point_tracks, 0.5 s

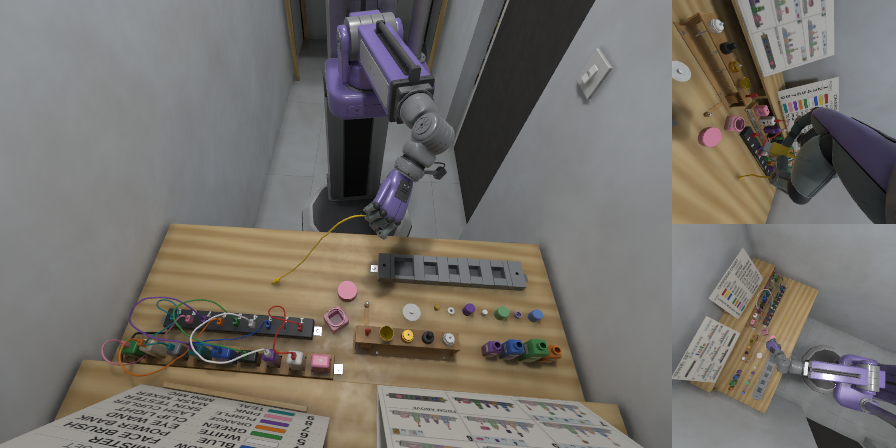R 76 -2 739, -60 41 69, -9 82 -56, 0, tips 18 34 104, 20 61 104, 7 33 70, -8 29 64, -17 31 56. Base. Camera 891, -2 -55 -83
0: (408.7, 197.9, 0.656)
1: (368.9, 218.7, 0.745)
2: (368.6, 225.9, 0.734)
3: (0.018, 0.034, 0.104)
4: (0.020, 0.061, 0.104)
5: (0.007, 0.033, 0.070)
6: (-0.008, 0.029, 0.064)
7: (-0.017, 0.031, 0.056)
base: (0.000, 0.000, 0.000)

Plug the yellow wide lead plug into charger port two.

0: (439.6, 184.1, 0.647)
1: (387.9, 201.1, 0.721)
2: (388.0, 208.4, 0.710)
3: (0.019, 0.045, 0.098)
4: (0.021, 0.050, 0.099)
6: (-0.008, 0.029, 0.063)
